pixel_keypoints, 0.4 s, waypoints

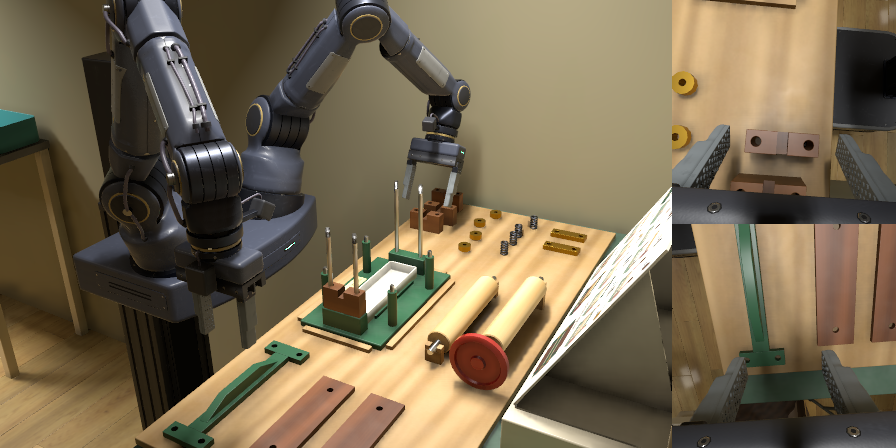R -144 141 959, 4 91 41, 84 19 -50, 61. L 195 -57 1549, -21 98 3, -84 -20 51, 88. Base. Camera 691, -5 -91 -42

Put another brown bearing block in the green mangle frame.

R381536500368645500415669500 L600410513567485513611499513
